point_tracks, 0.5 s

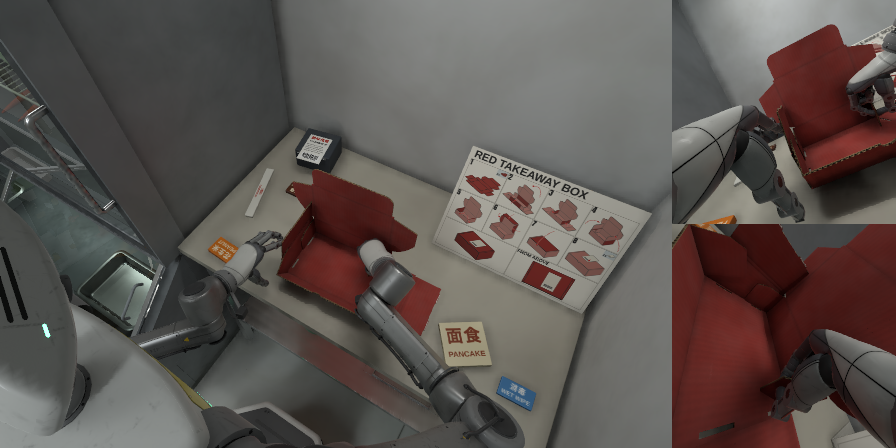R 99 113 1134, 17 34 93, -42 -83 38, 0, tips 17 33 121, 21 47 120, 7 50 66, -11 47 60. L -162 99 1089, 44 13 89, -31 95 2, 104, tips 9 10 133, 25 -114 134, 7 -113 135, -11 -113 131. Base. Camera 1827, -2 -57 -82
0: (367.0, 252.4, 1.023)
1: (373.1, 267.6, 1.131)
2: (369.7, 261.2, 1.138)
3: (0.017, 0.033, 0.121)
4: (0.021, 0.047, 0.120)
5: (0.007, 0.050, 0.066)
6: (-0.011, 0.047, 0.060)
10: (244.0, 258.5, 0.983)
11: (265.9, 283.3, 1.090)
12: (280.5, 238.5, 1.088)
13: (0.009, 0.010, 0.133)
14: (0.025, -0.114, 0.134)
15: (0.007, -0.113, 0.135)
16: (-0.011, -0.113, 0.131)
base: (0.000, 0.000, 0.000)

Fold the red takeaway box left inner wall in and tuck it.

0: (366.9, 256.2, 1.033)
1: (372.5, 270.8, 1.141)
2: (369.2, 264.5, 1.148)
3: (0.019, 0.057, 0.112)
4: (0.025, 0.029, 0.106)
5: (0.007, 0.049, 0.068)
6: (-0.011, 0.046, 0.060)
10: (257.9, 259.7, 0.977)
11: (281.4, 284.2, 1.082)
12: (284.0, 236.8, 1.093)
14: (0.027, -0.119, 0.131)
16: (-0.011, -0.114, 0.131)
